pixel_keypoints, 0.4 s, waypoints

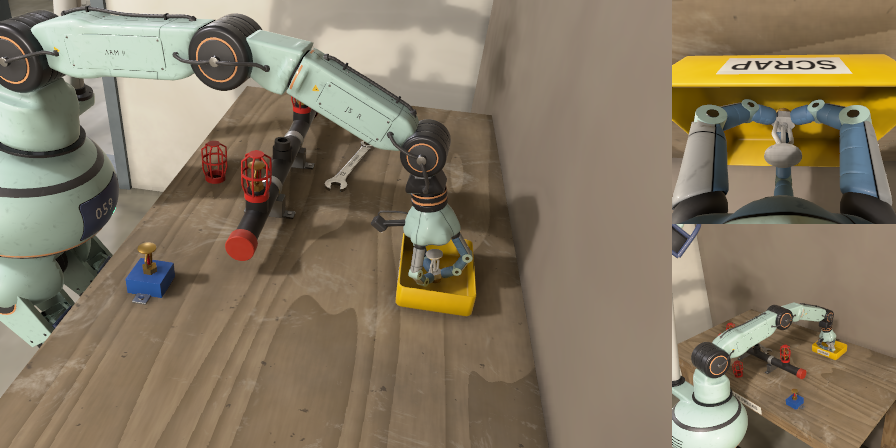R 178 94 1071, 14 85 50, 63 -47 62, 19, tips 0 -18 132, 14 8 132, -16 8 132. Base. Camera 1471, 7 -83 -55

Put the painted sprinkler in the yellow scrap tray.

R594485496589586488607558503t500488501i511506501m489507500
